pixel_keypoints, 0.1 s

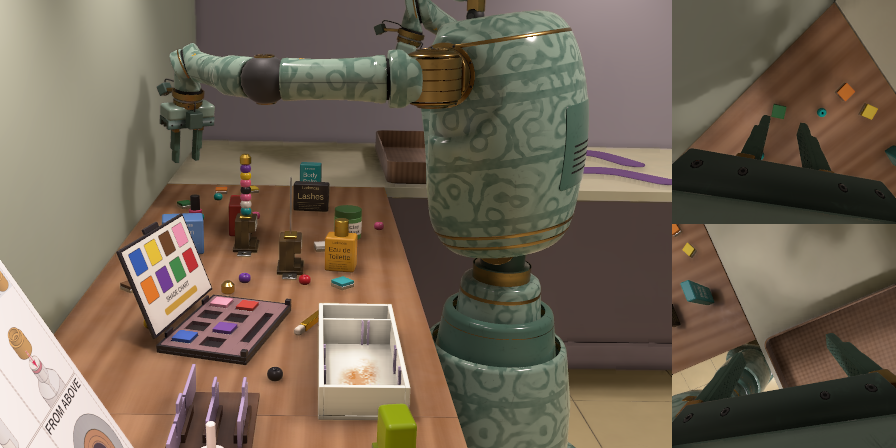R 151 -353 2120, -28 91 32, 16 -28 95, 110. L -339 -154 1832, -12 90 42, 82 -15 56, 38. Base. Camera 499, 2 -96 -28

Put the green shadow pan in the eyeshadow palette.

R571230500 L352340504362414504338418504 B500500500
